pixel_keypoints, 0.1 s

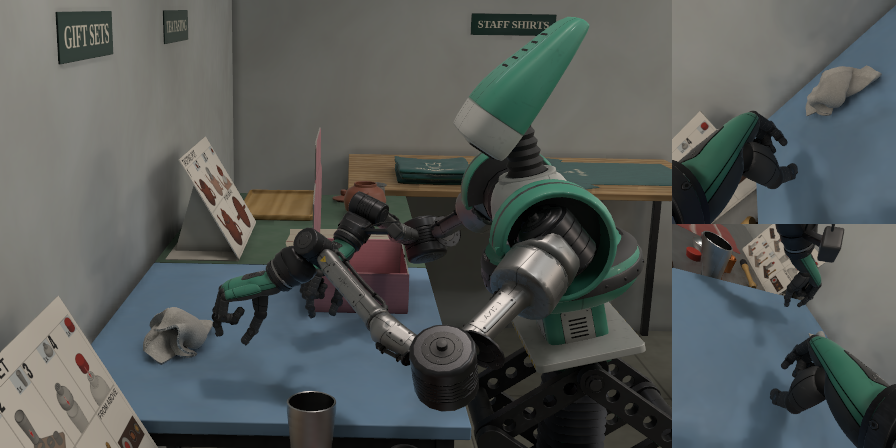R -26 166 1735, -10 98 15, -76 2 -64, 21, tips 15 22 124, 15 72 125, 6 44 74, -10 40 66, -21 39 60. L -179 190 1565, -25 93 25, 96 28 -8, 19, tips 15 -23 124, 15 -70 125, 6 -44 75, -10 -40 66, -21 -39 60. Base. Camera 644, 2 -97 -23

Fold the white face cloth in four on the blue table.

R492536500495625501477629499t500500500i500500500m500500500r500500500l500500500 L400569503396666505378659504t500500500i499500500m500500499r500500500l500500501 B500500500
